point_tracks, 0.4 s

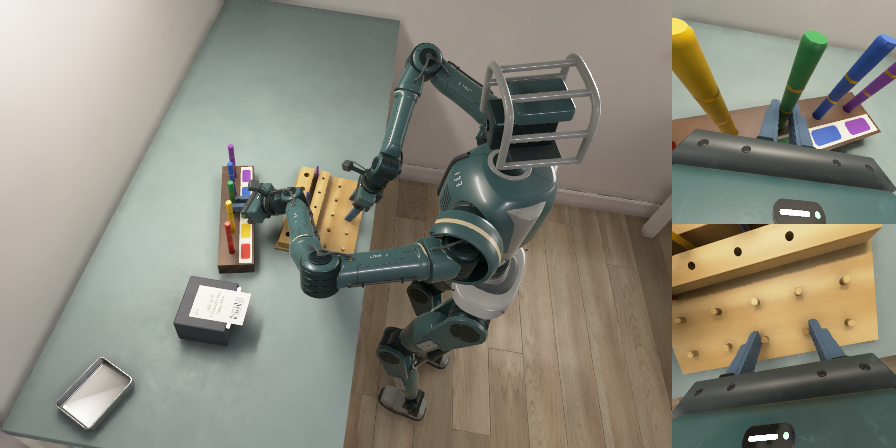R 46 -48 1542, -41 49 77, 19 -78 60, 67. L -288 -55 1453, -87 1 49, 32 -74 59, 14. Base. Camera 1219, 7 -60 -80
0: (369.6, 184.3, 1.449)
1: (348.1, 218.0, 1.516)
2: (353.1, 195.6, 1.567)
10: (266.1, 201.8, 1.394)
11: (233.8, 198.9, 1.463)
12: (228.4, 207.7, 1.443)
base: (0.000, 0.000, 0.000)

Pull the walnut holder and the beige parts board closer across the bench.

0: (371.6, 184.9, 1.451)
1: (350.5, 217.9, 1.519)
2: (355.1, 197.0, 1.567)
10: (269.1, 202.0, 1.396)
11: (236.6, 199.8, 1.464)
12: (232.0, 207.5, 1.447)
